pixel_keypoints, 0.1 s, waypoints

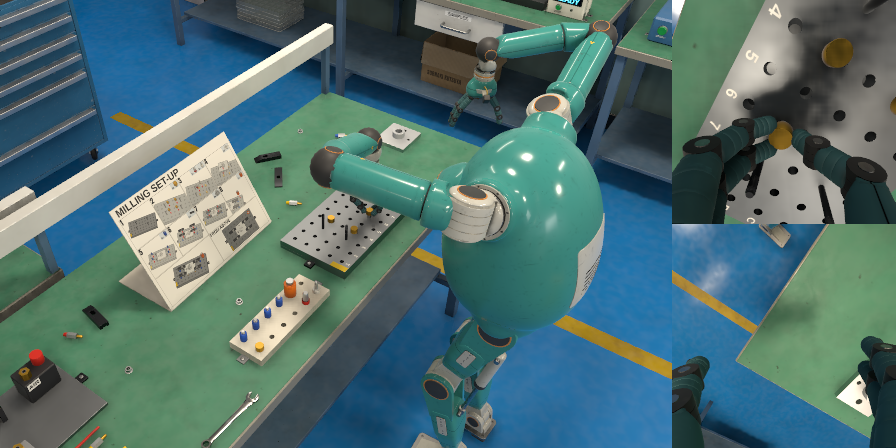R 430 -320 2066, -2 75 66, -100 2 -6, 126, tips 0 -75 146, 12 74 147, -12 74 147. L 95 -44 1949, 4 76 65, -100 -2 8, 11, tips 0 14 146, 12 -14 147, -12 -13 147. Base. Camera 1311, 1 -75 -66

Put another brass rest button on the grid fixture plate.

R644292500661343500614344500t500500500i500500500m500500500 L531428501528478501535477502t500487495i500511496m500509497 B500500500
